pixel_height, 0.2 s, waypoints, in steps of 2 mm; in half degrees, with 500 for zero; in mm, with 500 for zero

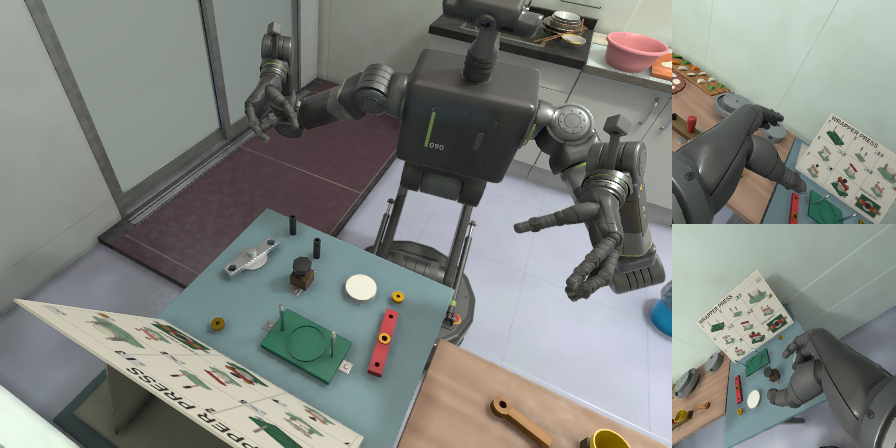R -98 475 751, 53 42 -73, -84 21 -50, 37, tips 15 9 124, 15 78 125, 6 43 74, -10 40 66, -21 39 60. L 328 419 377, -87 40 -27, -26 9 96, 96, tips 15 12 123, 21 -106 124, 4 -106 125, -13 -107 122, -28 -104 102. Camera 1515, 4 71 71, 100 -6 0

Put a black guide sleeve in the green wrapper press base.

R277150498504484513487t500511500i500495500m500500500r500500500l500500500 L546252548500500500500
